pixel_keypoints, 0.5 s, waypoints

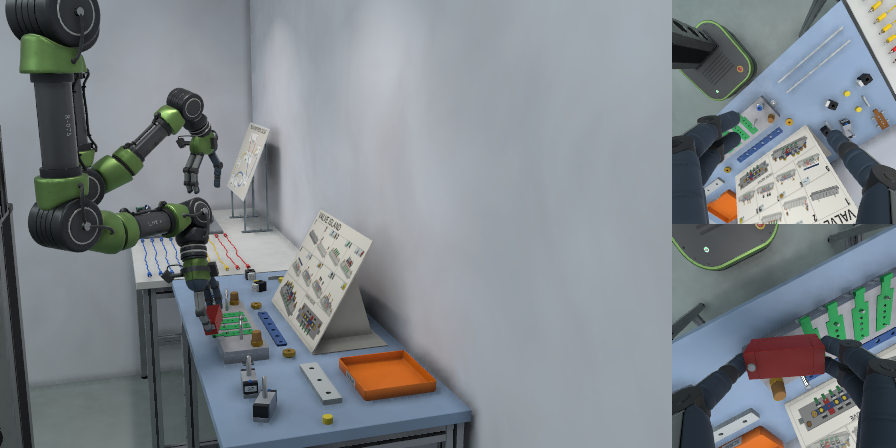R -290 211 1674, 19 88 43, 2 -44 90, 68, tips 0 -42 145, 12 43 147, -12 43 147. L -361 -108 1994, 0 98 21, 47 -18 86, 87, tips 0 53 146, 12 -51 147, -12 -51 147. Base. Camera 1453, 0 -98 -21

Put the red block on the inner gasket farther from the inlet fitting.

R378554548376627560402608533t500518498i500486499m500485499 L368376500382437502356445498t500500500i500500500m500500500 B500500500
